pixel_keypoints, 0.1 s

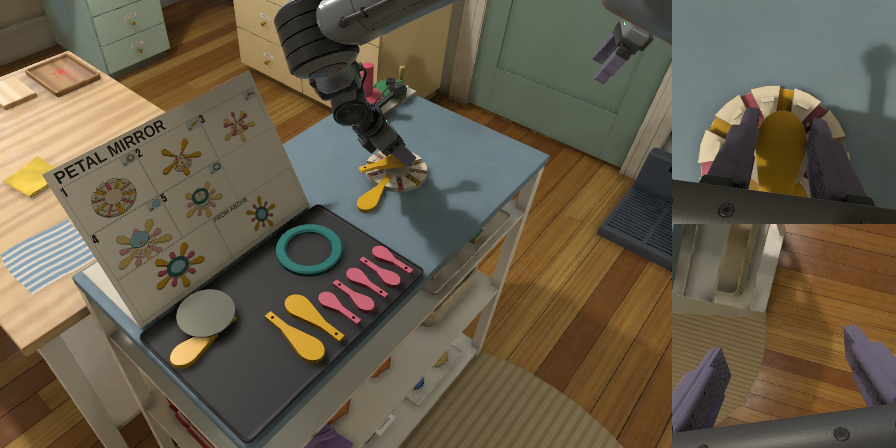R 638 -378 1338, -36 60 71, 30 -65 70, 94. L 149 -159 1236, 59 37 72, 38 66 -65, 41. Base. Camera 813, 0 -71 -71

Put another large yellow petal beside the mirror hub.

R799201500 L547348507582398509572378504 B500500500
